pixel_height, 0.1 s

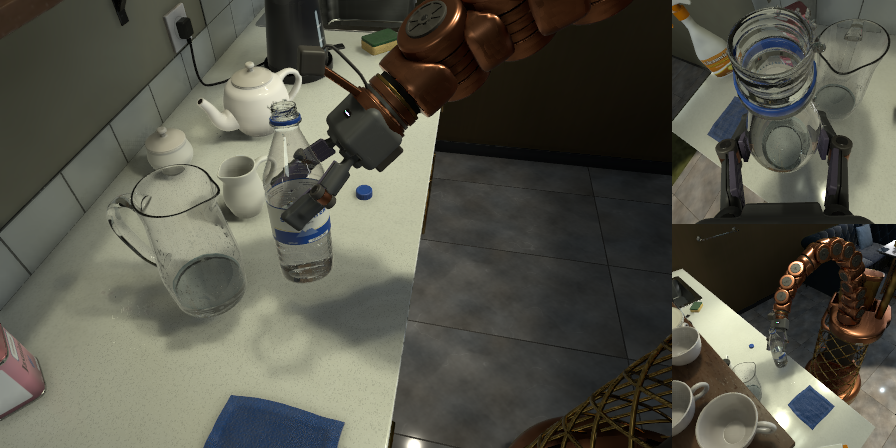R -68 345 376, -75 58 -32, -28 17 95, 59. Camera 584, -4 72 70, 100 5 0

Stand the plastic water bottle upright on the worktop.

R315199226512494502497
